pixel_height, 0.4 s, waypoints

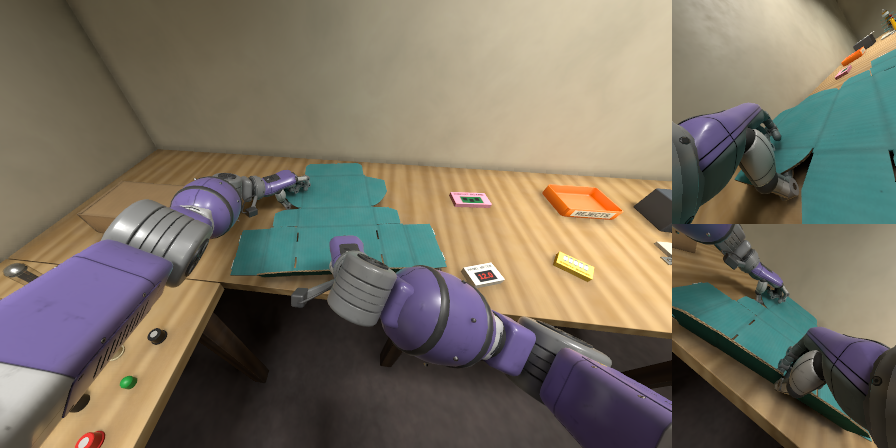R 9 428 271, -1 99 17, -6 -17 98, 2, tips 14 38 125, 23 55 125, 5 54 125, -10 43 55. L -110 454 557, 42 85 32, -67 53 -51, 26, tips 16 -18 107, 16 -75 108, 6 -44 74, -10 -40 66. Base. Head 0 46. Camera 475, 0 72 69, 100 0 0

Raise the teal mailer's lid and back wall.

R339269046500500500512t500495499i500506500m500508500r500499504 L300196020500500500500t500500500i500500499m500500500r500500500 B500500500 E500500
